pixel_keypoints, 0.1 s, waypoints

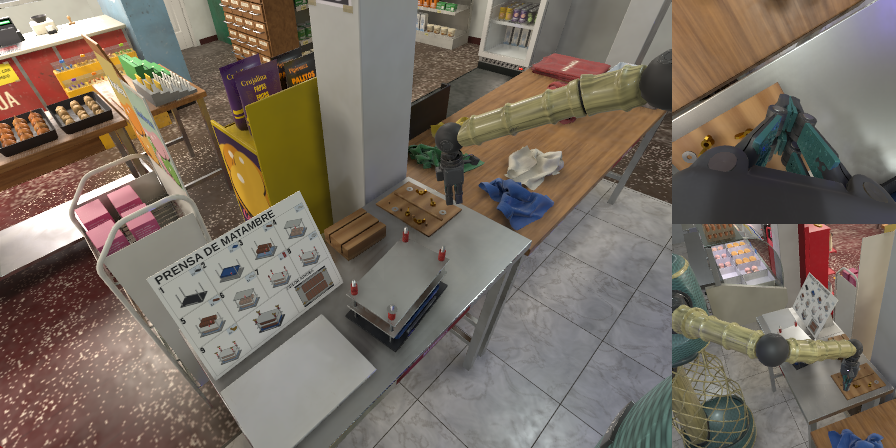R 388 -82 1198, 25 72 65, -7 68 -73, 0. Base. Camera 1722, -8 -72 -69

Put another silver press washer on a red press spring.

R611424513612465512613470512 B500500500
